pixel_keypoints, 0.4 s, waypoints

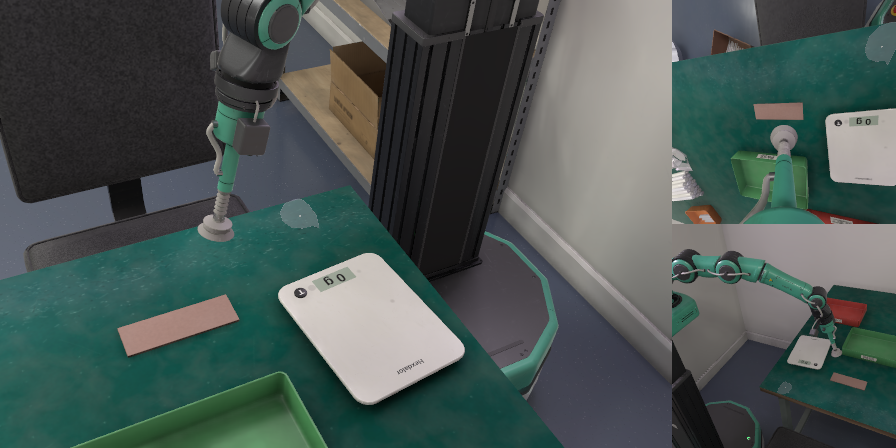R -147 9 893, -25 84 48, 84 -5 53, 40. Camera 753, 7 -75 -66

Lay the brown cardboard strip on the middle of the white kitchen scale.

R400484581362602578404595575
